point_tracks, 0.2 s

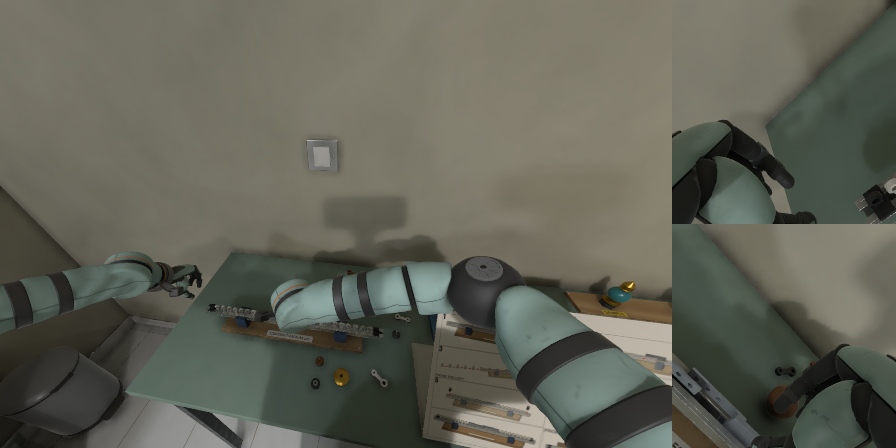R -64 227 575, 1 81 59, 16 -58 80, 13, tips 13 21 105, 13 58 105, 6 37 62. L -393 184 625, 2 80 60, -3 60 -80, 13, tips 12 -21 104, 13 -58 105, 5 -36 62. Base. Head 10 31. Camera 627, -2 -80 -59
0: (305.8, 280.8, 0.504)
1: (308.4, 317.4, 0.562)
2: (311.6, 305.7, 0.588)
3: (0.013, 0.021, 0.105)
4: (0.013, 0.058, 0.105)
5: (0.006, 0.037, 0.062)
10: (175.2, 258.5, 0.553)
11: (190.9, 294.0, 0.611)
12: (197.3, 284.1, 0.638)
13: (0.012, -0.021, 0.104)
14: (0.013, -0.058, 0.105)
15: (0.005, -0.036, 0.062)
base: (0.000, 0.000, 0.000)
head: (0.167, 0.533)

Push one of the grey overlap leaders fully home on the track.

0: (306.5, 285.6, 0.514)
1: (309.4, 319.8, 0.574)
2: (311.9, 310.5, 0.596)
3: (0.013, 0.026, 0.105)
4: (0.013, 0.054, 0.106)
5: (0.006, 0.036, 0.062)
10: (175.2, 258.5, 0.553)
11: (190.9, 294.1, 0.611)
12: (197.3, 284.2, 0.638)
14: (0.013, -0.057, 0.105)
head: (0.169, 0.535)
